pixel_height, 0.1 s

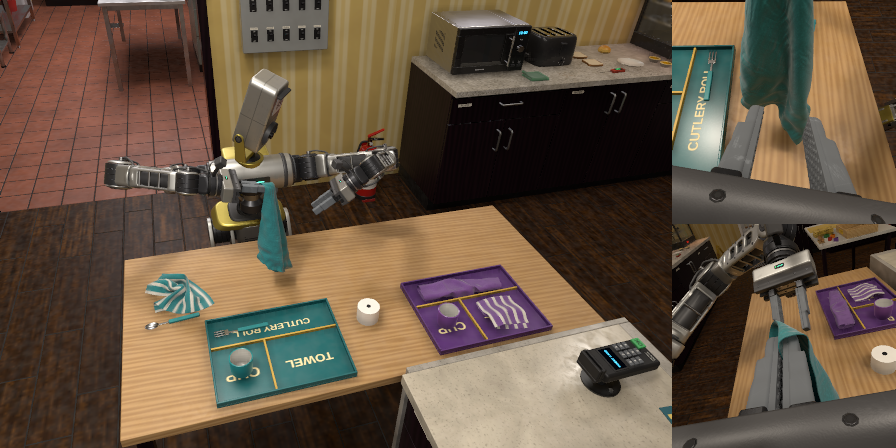R -178 804 1283, 93 21 29, 30 0 -96, 2. L -22 896 1329, -78 59 -21, -13 17 98, 34. Base. Camera 1178, 2 58 81, 100 -4 0

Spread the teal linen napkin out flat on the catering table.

R259182390497500510501 L318209273499496517500
